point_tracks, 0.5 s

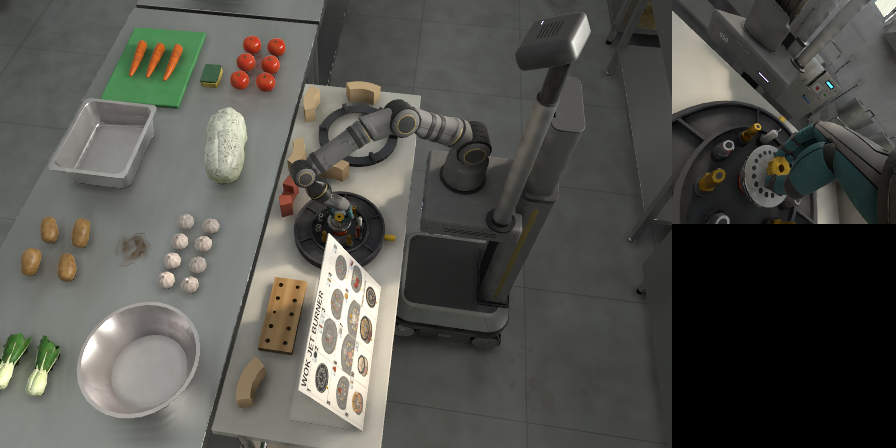R 12 -22 1785, -1 55 83, 96 23 -14, 21, tips 12 21 104, 18 54 105, 4 55 105. Base. Camera 1560, -1 -56 -83
0: (339.4, 192.0, 1.685)
1: (332.4, 214.1, 1.788)
2: (345.3, 217.1, 1.782)
3: (0.012, 0.021, 0.104)
4: (0.018, 0.054, 0.105)
5: (0.004, 0.055, 0.105)
base: (0.000, 0.000, 0.000)

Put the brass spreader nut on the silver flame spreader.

0: (338.5, 195.1, 1.680)
1: (339.3, 212.8, 1.790)
2: (339.0, 220.1, 1.777)
3: (0.014, 0.039, 0.100)
4: (0.017, 0.045, 0.102)
5: (0.004, 0.048, 0.102)
